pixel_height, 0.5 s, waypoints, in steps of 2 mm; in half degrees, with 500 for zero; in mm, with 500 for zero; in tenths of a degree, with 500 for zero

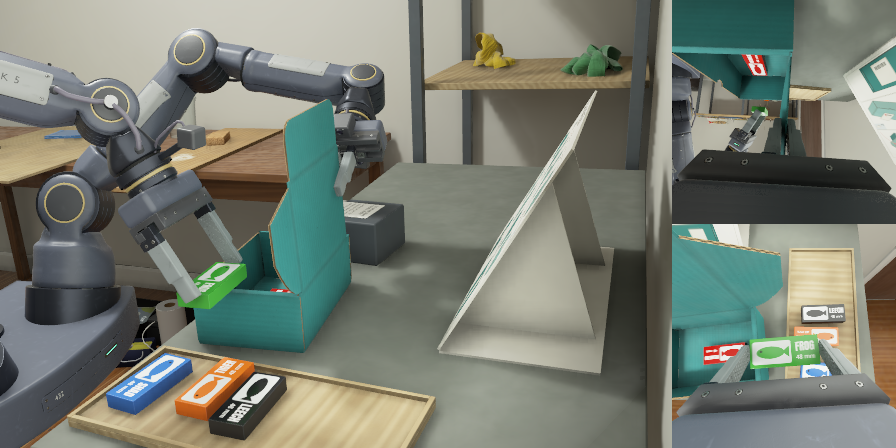R -171 309 776, 47 87 -16, -32 0 -95, 98. L -20 268 985, -26 50 -83, 95 -4 -32, 7. Base. Camera 1237, -2 31 95, 100 6 0

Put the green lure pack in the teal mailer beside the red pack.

R272247455500496500497 L333186484500500500493
